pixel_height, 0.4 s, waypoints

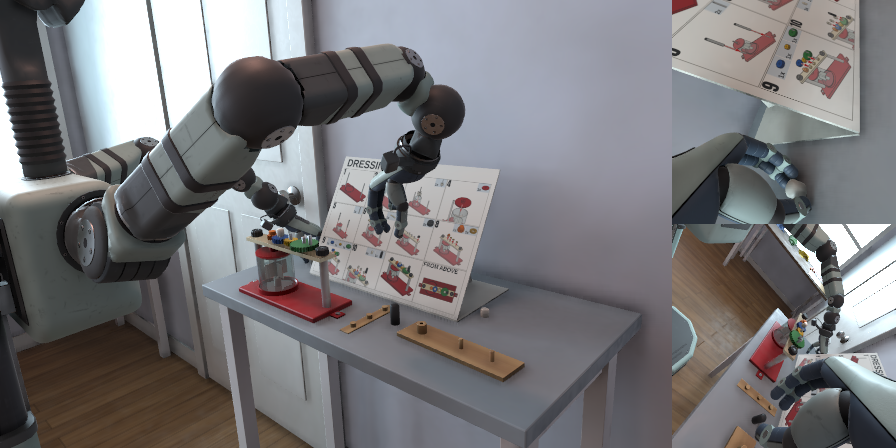R 67 237 787, 1 100 0, -56 1 83, 24, tips 13 21 104, 20 58 105, 5 58 105, -8 34 56. L -93 455 1293, 5 100 0, -100 5 -6, 18, tips 13 -24 104, 20 -56 105, 6 -55 105, -8 -34 55. Base. Camera 469, -2 27 96, 100 7 0

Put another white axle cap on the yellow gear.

R389227231500500500499t500501500i500501500m500500500r500500500 L312257013500499500488t500494500i500507500m500508500r500500500 B500500500
